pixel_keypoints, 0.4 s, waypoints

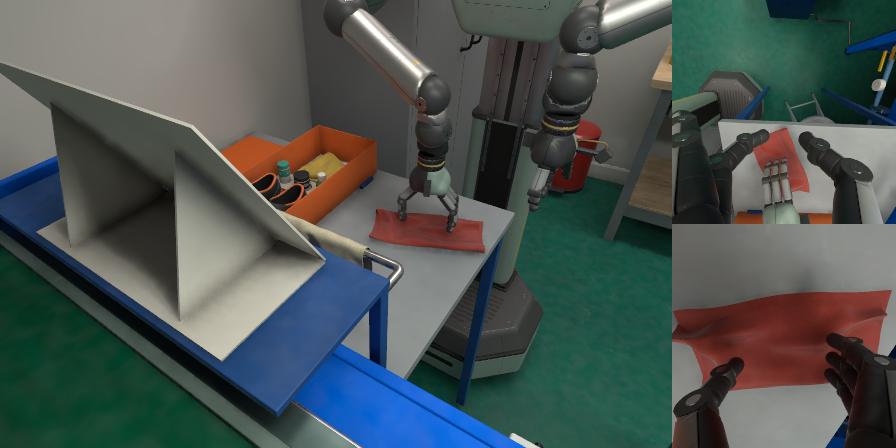R 219 -14 1092, 6 79 61, 96 12 -25, 94, tips 0 -56 145, 23 56 147, 0 56 146, -23 55 146. L 403 -54 898, 4 79 61, -61 51 -61, 33, tips 0 26 145, 23 -98 133, 0 -24 147, -23 -99 132. Base. Camera 711, -5 -79 -61

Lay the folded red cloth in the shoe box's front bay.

R592434508570494506609501510t500511500i500492500m500492500r500492500 L716377500696466502704450498t500499500i500496496m500501500r500496496 B500500500
